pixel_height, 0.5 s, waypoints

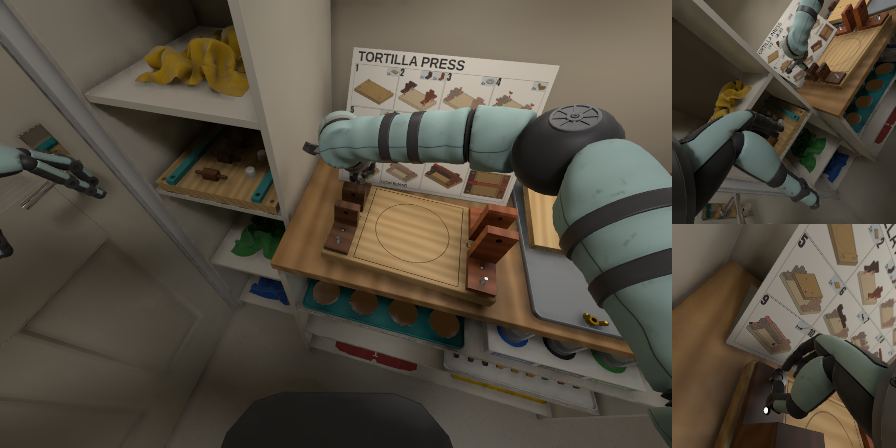R 60 443 463, 0 100 0, 62 0 78, 9, tips 14 24 91, 15 54 92, 6 37 57. L -321 235 189, 0 100 0, -51 0 -86, 81, tips 13 10 103, 18 -89 104, 3 -90 105. Base. Camera 498, 0 79 61, 100 0 0

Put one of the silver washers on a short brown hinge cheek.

R360182052500500500491t501504498i501496498m500500498 L052216263 B500500500
